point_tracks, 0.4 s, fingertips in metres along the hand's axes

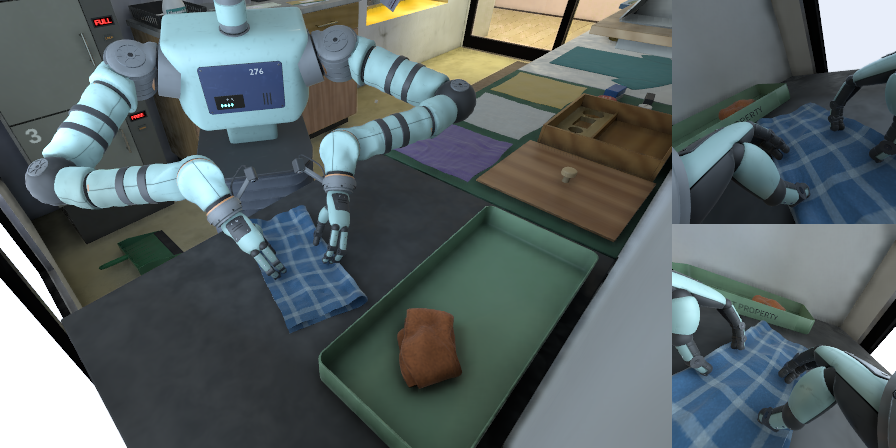R -115 70 718, 44 60 66, 40 52 -75, 46, tips 14 10 104, 18 68 105, 4 69 106. L -26 49 740, -37 84 39, -40 -52 75, 45, tips 14 -11 104, 18 -68 105, 3 -69 105. Base. Camera 1310, -1 -76 -65
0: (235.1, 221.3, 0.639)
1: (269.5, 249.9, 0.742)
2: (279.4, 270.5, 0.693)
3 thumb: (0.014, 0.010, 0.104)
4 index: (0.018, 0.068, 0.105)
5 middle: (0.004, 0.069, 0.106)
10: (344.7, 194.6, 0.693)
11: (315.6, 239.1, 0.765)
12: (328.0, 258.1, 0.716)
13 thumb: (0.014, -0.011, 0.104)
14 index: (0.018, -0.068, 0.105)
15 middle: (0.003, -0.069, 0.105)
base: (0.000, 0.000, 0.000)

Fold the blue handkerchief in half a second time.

0: (235.7, 222.5, 0.641)
1: (271.0, 253.5, 0.739)
2: (278.6, 269.8, 0.700)
3 thumb: (0.013, 0.016, 0.104)
4 index: (0.018, 0.060, 0.105)
5 middle: (0.003, 0.061, 0.106)
10: (344.0, 196.1, 0.695)
11: (317.6, 244.0, 0.757)
12: (325.7, 256.2, 0.725)
13 thumb: (0.013, -0.016, 0.104)
14 index: (0.018, -0.060, 0.105)
15 middle: (0.003, -0.063, 0.105)
